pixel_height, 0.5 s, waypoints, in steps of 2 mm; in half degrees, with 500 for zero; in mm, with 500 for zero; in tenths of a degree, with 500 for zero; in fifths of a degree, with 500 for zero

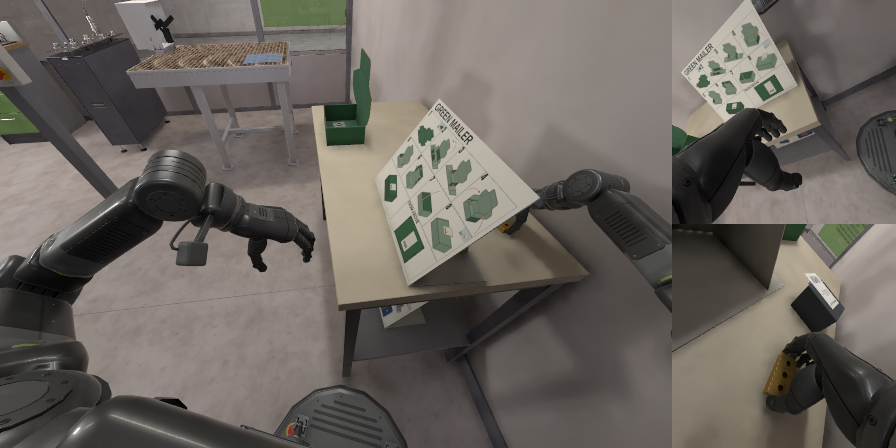R 469 490 467, 0 100 1, -25 -1 97, 67, tips 15 7 124, 21 89 126, 4 89 125, -13 84 122, -28 86 110. L -103 378 256, 1 100 -1, -95 1 -31, 69, tips 15 -5 124, 21 -88 125, 4 -89 126, -12 -89 122, -27 -91 109. Base. Head 13 45. Camera 1384, -1 73 68, 100 1 0

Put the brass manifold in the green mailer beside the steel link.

R502215455500500500485t501523498i500489500m500493499r500497499l501500500 L284259503500500500499t500501500i500500500m500500500r500500500l500500500 B500500500
